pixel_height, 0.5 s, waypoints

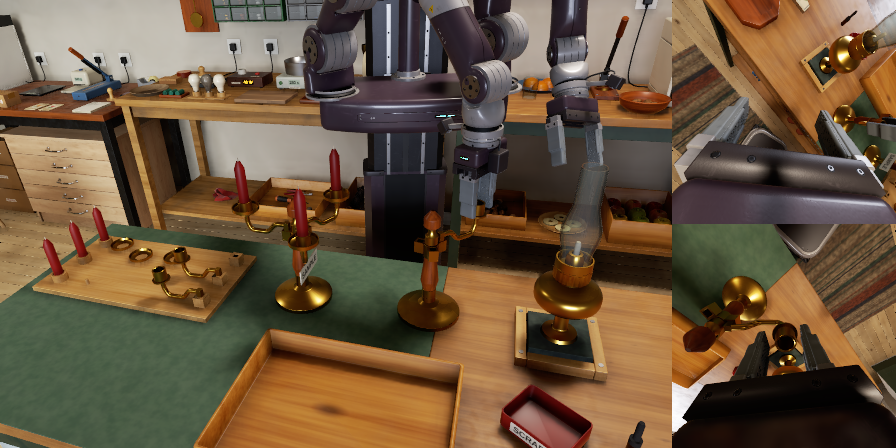R 238 432 812, 2 100 -1, 73 -1 68, 45. L 461 398 920, 1 83 -55, -90 -24 -38, 94. Base. Camera 633, -3 49 87, 100 5 0

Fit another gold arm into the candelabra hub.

R476202206499475501500 L576159235500500500500 B500500500
